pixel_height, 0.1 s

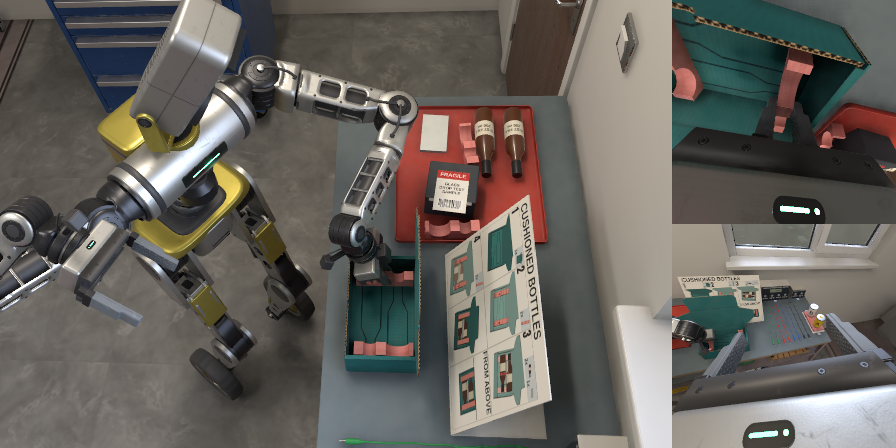R -343 903 447, 84 40 -37, -24 -34 -91, 110. L 11 1369 693, 36 93 -2, 5 0 100, 21. Base. Camera 1438, -6 85 52, 100 7 0

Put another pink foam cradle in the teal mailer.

R151288535 L385278050500500500498 B500500500
